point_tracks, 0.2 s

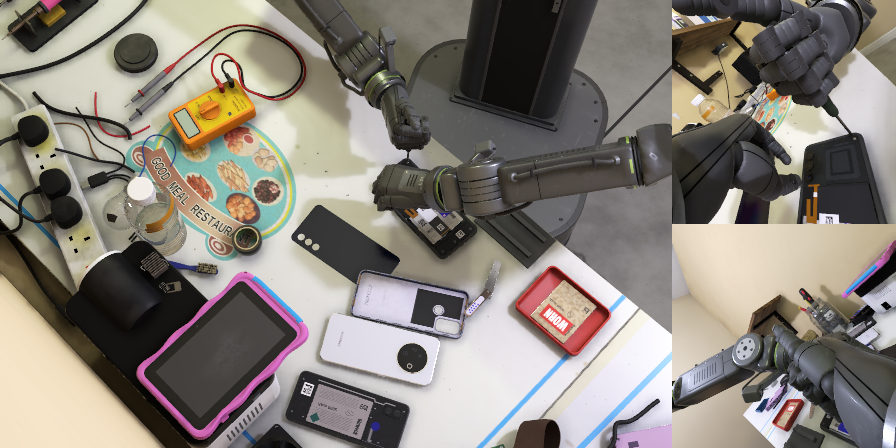R 159 -130 1406, 91 33 -27, -42 77 -48, 0, tips 59 78 67, 19 36 49, 5 34 43, -10 33 39, -23 30 41. L 86 -42 1472, -16 32 93, 93 37 3, 6, tips 12 -26 105, 13 -52 105, 5 -37 62, -8 -34 56, -18 -33 50. Base. Camera 1380, -3 -39 -92
0: (369.2, 108.5, 1.439)
1: (447.8, 128.0, 1.411)
2: (442.7, 138.1, 1.401)
3: (0.059, 0.078, 0.067)
4: (0.019, 0.036, 0.049)
5: (0.005, 0.034, 0.043)
6: (-0.010, 0.033, 0.039)
7: (-0.023, 0.030, 0.041)
10: (410.4, 165.5, 1.360)
11: (399.7, 198.2, 1.473)
12: (383.8, 191.8, 1.472)
13: (0.012, -0.026, 0.105)
14: (0.013, -0.052, 0.105)
15: (0.005, -0.037, 0.062)
16: (-0.008, -0.034, 0.056)
17: (-0.018, -0.033, 0.050)
base: (0.000, 0.000, 0.000)

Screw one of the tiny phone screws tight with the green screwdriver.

0: (375.1, 101.8, 1.447)
1: (445.6, 136.2, 1.409)
2: (437.6, 144.8, 1.400)
3: (0.054, 0.081, 0.067)
4: (0.019, 0.037, 0.047)
5: (0.005, 0.037, 0.044)
6: (-0.010, 0.035, 0.039)
7: (-0.024, 0.031, 0.040)
10: (410.4, 165.8, 1.360)
11: (399.6, 198.4, 1.473)
12: (383.7, 192.0, 1.472)
13: (0.012, -0.026, 0.104)
14: (0.013, -0.053, 0.105)
15: (0.005, -0.037, 0.063)
